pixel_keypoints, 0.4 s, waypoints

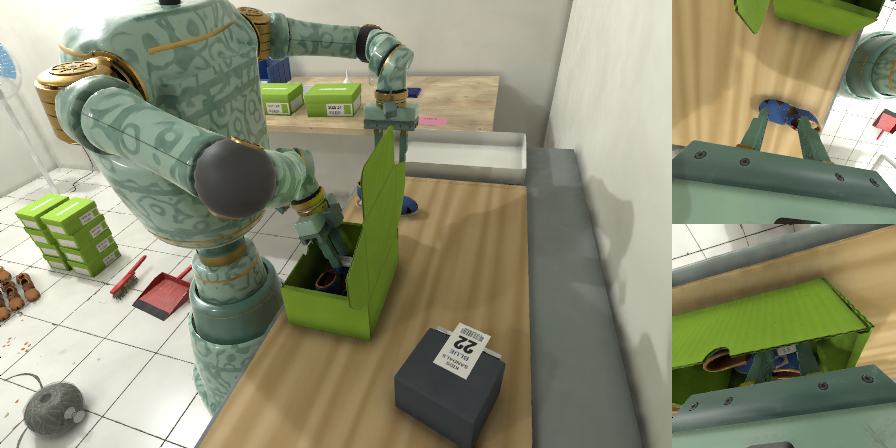R 6 66 840, 41 81 42, 34 -57 75, 29. L 125 -150 924, 7 86 51, -93 -13 34, 41. Base. Camera 597, -10 -82 -57

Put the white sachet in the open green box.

R475470494495556490505529499 B500500500
